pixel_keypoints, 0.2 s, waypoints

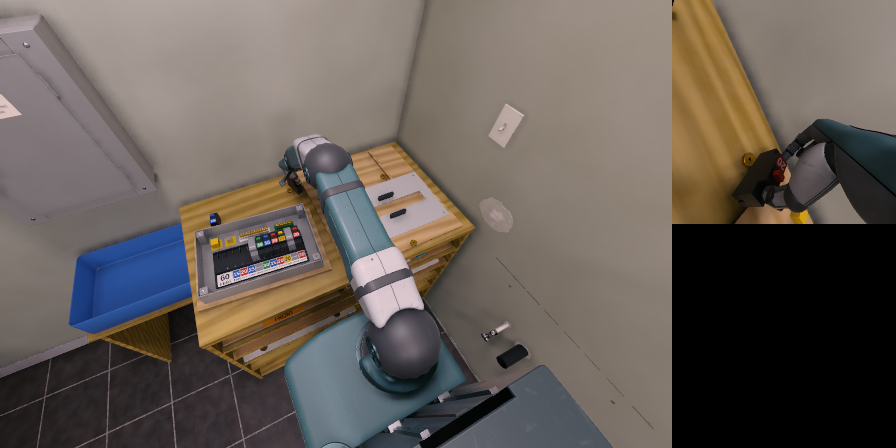R -173 -187 1098, 19 43 88, -66 -61 44, 26, tips 15 19 124, 15 75 125, 7 45 63. Base. Head -24 54. Camera 870, 0 -59 -81

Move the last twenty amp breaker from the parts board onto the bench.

R428411484442442490438436483t500510498i501490498m500500500 B500500500 E500500
